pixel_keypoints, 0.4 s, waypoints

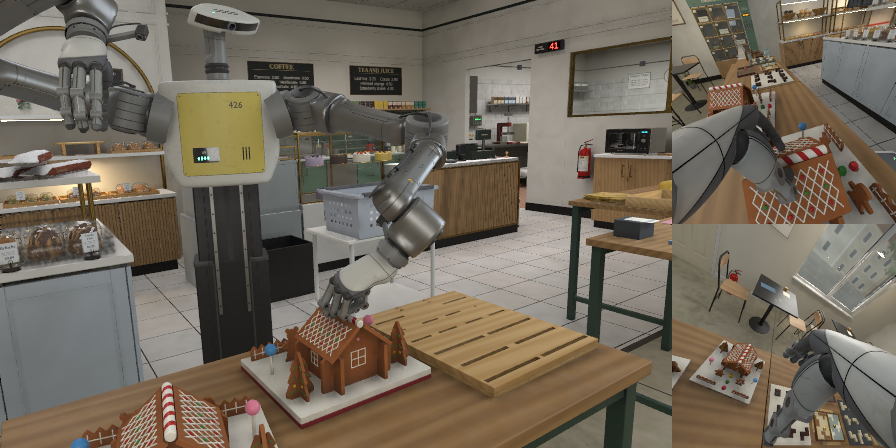R -388 -165 805, 3 98 19, 23 18 -96, 104, tips 9 -10 133, 25 112 135, 7 113 135, -11 113 131. L 10 175 962, -22 82 53, 83 -13 55, 17, tips 16 -26 122, 18 -71 123, 7 -47 79, -10 -44 70. Base. Camera 1298, -4 -98 -19

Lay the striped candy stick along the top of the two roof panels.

R255234500 L520524486516595491494602483t498510502i498486503m500500501r500500501 B500501500
